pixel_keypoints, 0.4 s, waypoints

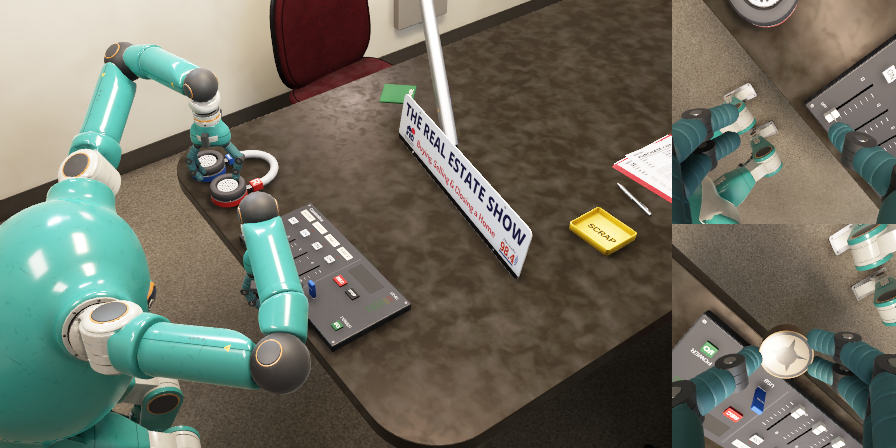R -122 152 1475, 6 74 67, -99 -6 16, 31, tips 0 -24 145, 12 24 146, -12 24 146. L -274 -118 1727, 5 75 66, 99 7 -15, 66, tips 0 42 145, 12 -41 147, -12 -41 147. Base. Camera 1215, -5 -75 -66

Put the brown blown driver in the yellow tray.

R430549500447614501429613499t500515495i500485495m500488496 L374359500402425500363421500t500500500i500500500m500500500 B512431539
